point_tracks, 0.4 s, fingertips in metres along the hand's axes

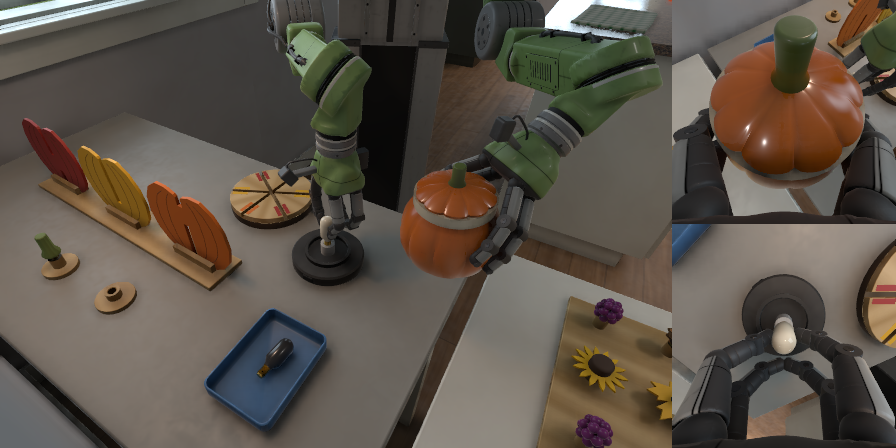R 1 -1 677, 0 75 66, -44 -60 67, 19, tips 18 -17 146, 18 18 146, -18 5 142, -18 -6 142. L 164 3 535, -65 70 30, -34 -62 71, 122, tips 19 70 147, 18 -68 147, -18 -67 147, -18 68 147. Base. Camera 528, 0 -75 -66
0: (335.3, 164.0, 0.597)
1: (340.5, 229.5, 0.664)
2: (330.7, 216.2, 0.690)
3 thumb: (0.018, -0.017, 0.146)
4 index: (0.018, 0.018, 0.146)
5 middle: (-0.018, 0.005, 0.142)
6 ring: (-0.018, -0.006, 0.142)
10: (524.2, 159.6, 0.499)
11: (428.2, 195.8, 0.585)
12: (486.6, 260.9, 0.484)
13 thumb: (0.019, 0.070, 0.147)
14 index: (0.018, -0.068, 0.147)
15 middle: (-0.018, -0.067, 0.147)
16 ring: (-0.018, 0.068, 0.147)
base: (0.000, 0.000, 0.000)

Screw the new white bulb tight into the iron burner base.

0: (334.6, 169.2, 0.586)
1: (332.0, 232.7, 0.657)
2: (337.9, 224.2, 0.674)
3 thumb: (0.018, 0.001, 0.138)
4 index: (0.018, -0.007, 0.135)
5 middle: (-0.018, -0.008, 0.136)
6 ring: (-0.018, 0.007, 0.136)
10: (524.8, 158.7, 0.498)
11: (431.1, 197.9, 0.579)
12: (483.5, 256.0, 0.489)
13 thumb: (0.016, 0.051, 0.151)
14 index: (0.022, -0.020, 0.149)
15 middle: (-0.014, -0.031, 0.150)
16 ring: (-0.015, 0.018, 0.148)
